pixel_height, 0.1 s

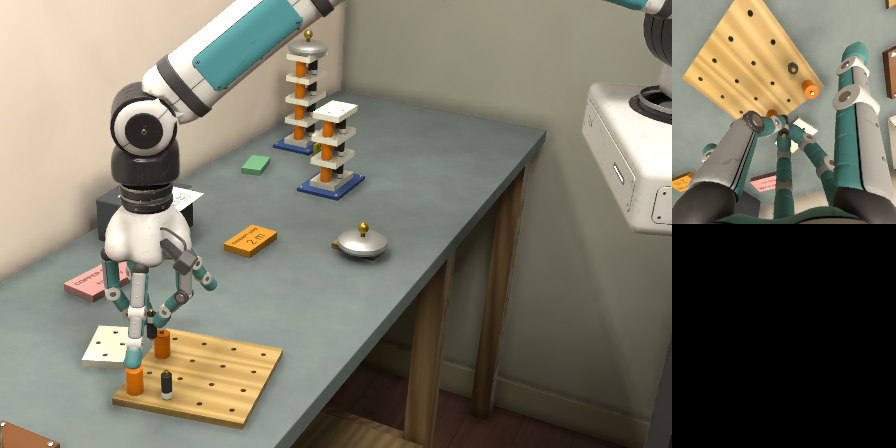R -197 585 953, 0 100 0, -95 0 32, 7, tips 0 -11 146, 96 -31 143, 6 9 146, -7 10 146, -97 -31 142. Camera 673, 2 43 90, 100 -5 0

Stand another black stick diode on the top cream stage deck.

R165277120500500500503t500525481i503499498m487482484r515480483l497499498
